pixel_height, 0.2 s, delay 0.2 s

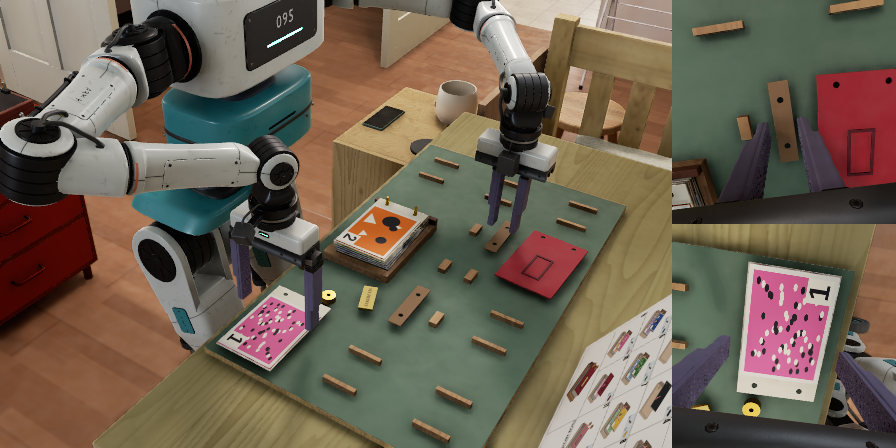R -80 784 872, 0 100 0, -84 0 54, 119. L 319 786 1108, 0 100 0, 84 0 -55, 31. Base. Camera 844, 1 58 81, 100 -1 0

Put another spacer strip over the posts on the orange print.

R277303060500500500500 L502223050500500500500 B500500500
